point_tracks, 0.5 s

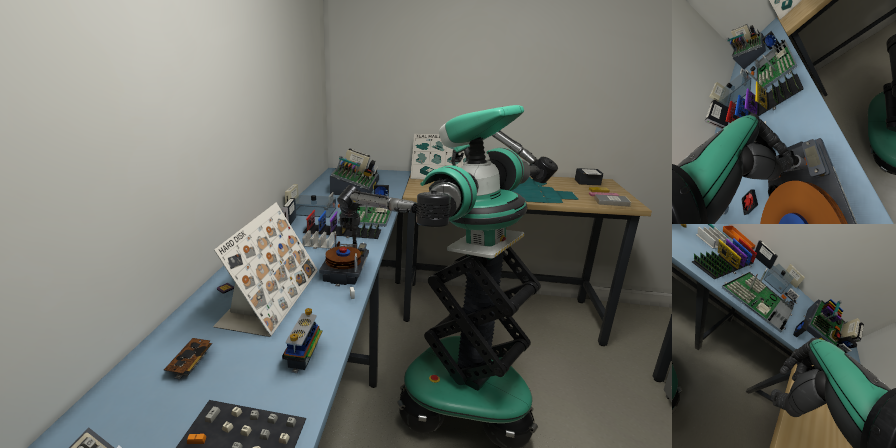R 617 -285 2135, 2 93 37, -97 -7 24, 15, tips 15 26 124, 16 68 125, 6 44 75, -10 40 66, -21 39 60. L 70 48 1635, 3 93 37, -7 37 -93, 0, tips 15 -41 125, 16 -53 126, 6 -44 74, -10 -40 66, -21 -39 60. Base. Camera 762, -2 -93 -37
0: (460.9, 141.8, 2.091)
1: (462.4, 166.0, 2.131)
2: (455.2, 165.7, 2.139)
3: (0.015, 0.026, 0.124)
4: (0.016, 0.068, 0.125)
5: (0.006, 0.044, 0.075)
6: (-0.010, 0.040, 0.066)
7: (-0.021, 0.039, 0.060)
10: (352.9, 205.8, 1.591)
11: (353.3, 236.5, 1.626)
12: (353.5, 234.4, 1.644)
13: (0.015, -0.041, 0.125)
14: (0.016, -0.053, 0.126)
15: (0.006, -0.044, 0.074)
16: (-0.010, -0.040, 0.066)
17: (-0.021, -0.039, 0.060)
base: (0.000, 0.000, 0.000)

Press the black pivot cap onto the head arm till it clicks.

0: (460.8, 141.8, 2.091)
1: (462.4, 166.0, 2.131)
2: (455.2, 165.7, 2.139)
4: (0.015, 0.067, 0.125)
5: (0.007, 0.043, 0.074)
10: (353.1, 209.1, 1.596)
11: (353.5, 239.6, 1.631)
12: (353.7, 237.5, 1.650)
13: (0.015, -0.050, 0.121)
14: (0.018, -0.043, 0.123)
15: (0.006, -0.044, 0.069)
16: (-0.010, -0.040, 0.061)
17: (-0.021, -0.040, 0.055)
